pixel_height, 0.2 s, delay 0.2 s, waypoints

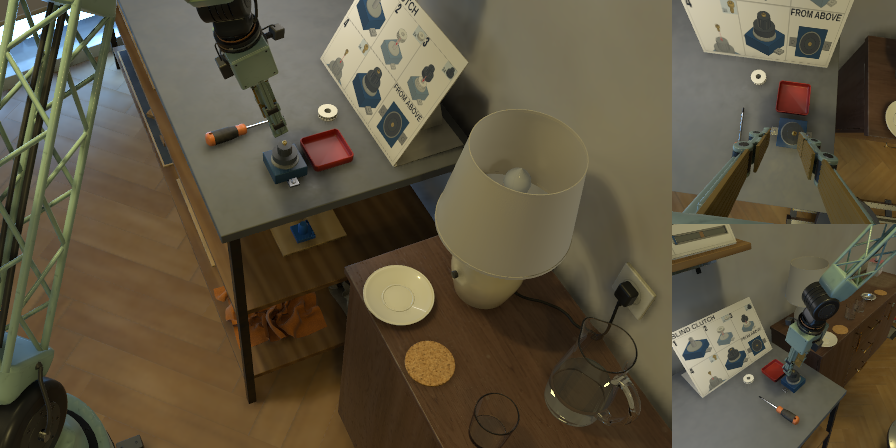R -93 1118 1185, 23 97 12, 41 1 -91, 54. Camera 1266, 3 78 62, 100 -4 0

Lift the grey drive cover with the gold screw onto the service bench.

R284142083487502527500
